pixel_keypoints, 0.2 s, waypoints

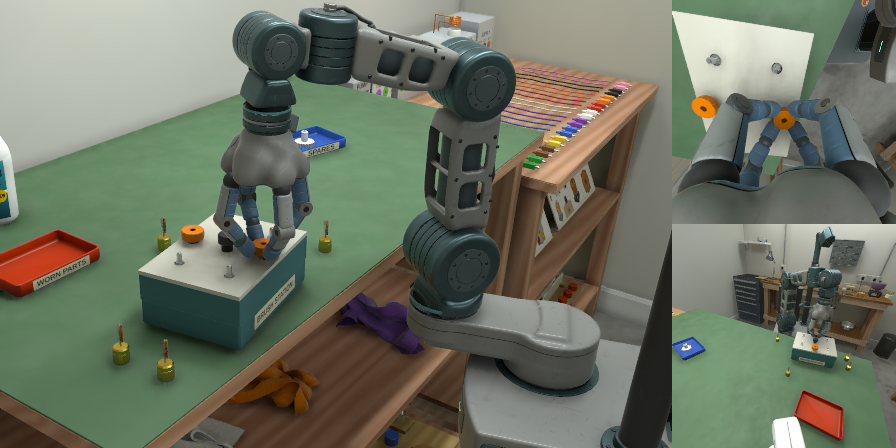R -96 24 1051, -6 90 44, 50 41 -76, 22, tips 0 -20 156, 20 0 157, 0 21 157, -21 0 157. Base. Camera 1653, 5 -90 -44

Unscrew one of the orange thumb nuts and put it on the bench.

R429398499419519490435528509t500514493i479500489m500480489r520500489 B500500500
